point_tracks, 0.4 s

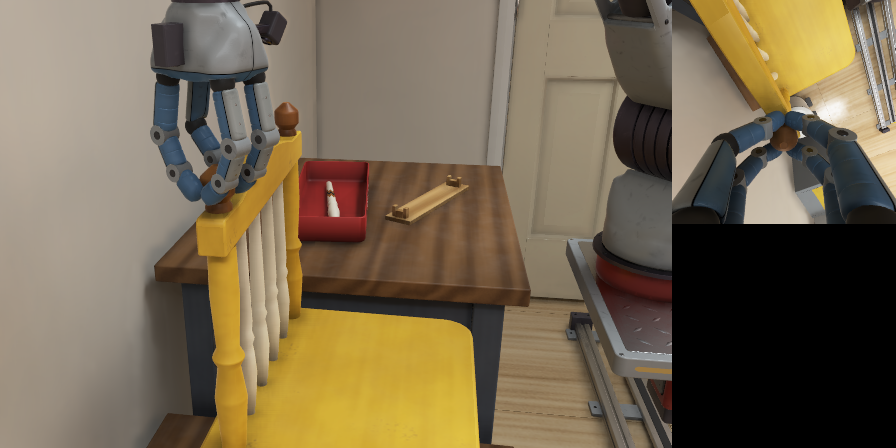R -102 -37 597, 0 93 36, 83 20 -52, 0, tips 19 -6 145, 18 8 146, -18 9 146, -18 -9 146. Base. Camera 1191, 0 -93 -36
0: (207.3, 36.7, 0.555)
1: (208.1, 178.0, 0.603)
2: (225.3, 181.9, 0.592)
3: (0.019, -0.006, 0.145)
4: (0.018, 0.008, 0.146)
5: (-0.018, 0.009, 0.146)
6: (-0.018, -0.009, 0.146)
base: (0.000, 0.000, 0.000)

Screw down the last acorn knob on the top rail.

0: (206.6, 35.5, 0.554)
1: (216.6, 175.6, 0.606)
2: (214.2, 182.5, 0.588)
3: (0.018, 0.000, 0.143)
4: (0.018, -0.002, 0.141)
5: (-0.018, -0.003, 0.141)
6: (-0.018, 0.004, 0.140)
